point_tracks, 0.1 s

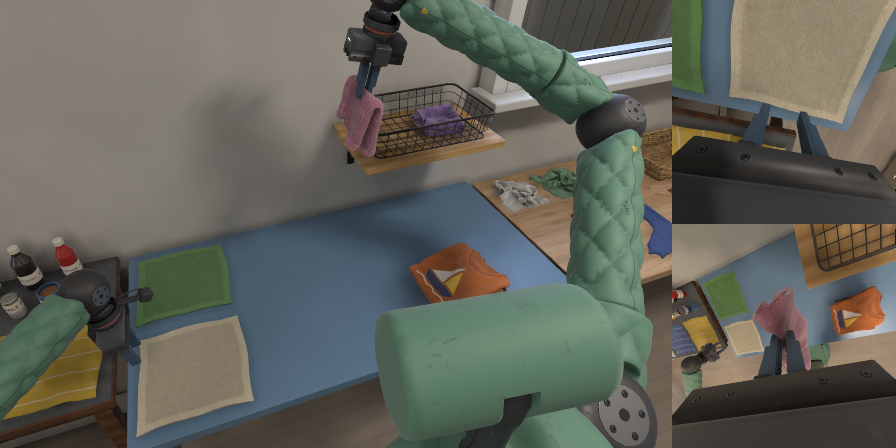R 58 -277 919, -19 70 68, 95 -4 31, 8. L -447 281 971, 14 73 67, 34 60 -72, 39. Base. Camera 1714, -1 -77 -64
0: (377.4, 33.5, 0.837)
1: (356.2, 90.3, 0.914)
2: (368.7, 91.0, 0.923)
10: (106.9, 318.2, 0.891)
11: (133.5, 360.9, 0.950)
12: (133.3, 339.3, 0.993)
base: (0.000, 0.000, 0.000)

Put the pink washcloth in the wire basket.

0: (386.1, 18.4, 0.863)
1: (365.5, 74.8, 0.942)
2: (376.3, 75.6, 0.949)
10: (106.7, 318.3, 0.891)
11: (133.3, 361.0, 0.950)
12: (133.1, 339.4, 0.993)
